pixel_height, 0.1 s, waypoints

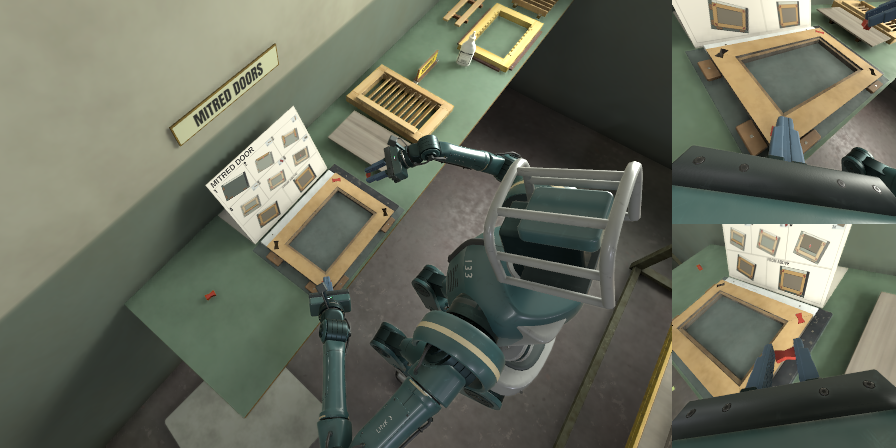R 122 1034 688, -79 60 -6, -8 0 100, 27. L -15 1083 342, -10 58 81, 99 0 12, 0. Base. Camera 1131, 1 90 44, 100 -1 0

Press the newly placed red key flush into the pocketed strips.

R369174097500500499473 L326283028499499500501 B500500500
